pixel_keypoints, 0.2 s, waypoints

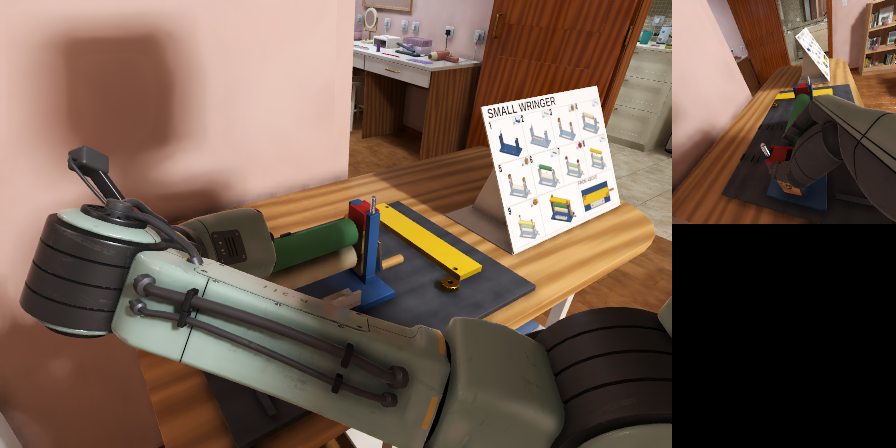R -157 35 535, -42 22 88, 85 -23 47, 15, tips 20 31 149, 21 74 150, 8 54 76, -13 51 67. Base. Camera 474, 2 -86 -51

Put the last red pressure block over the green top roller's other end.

R399519507371549512386543499t503520495i503481494m500499501r500499501 B500500500
